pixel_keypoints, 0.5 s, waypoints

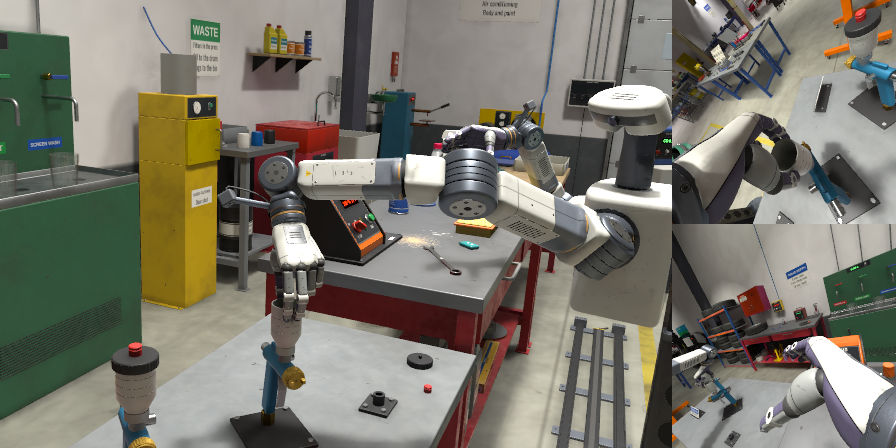R 339 -188 1632, -48 58 -66, -87 -43 25, 96, tips 15 -12 123, 21 106 124, 4 106 125, -13 107 122, -28 104 102. L -82 138 1067, -5 97 23, -35 -24 90, 47, tips 15 -16 124, 24 -78 126, 6 -78 126, -10 -41 65, -21 -39 59. Base. Camera 654, 5 -97 -24

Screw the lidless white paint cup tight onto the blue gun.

R645356500 L453518500448613494453629507t502473494i499517497m500516495r500500494l501499496 B500499500
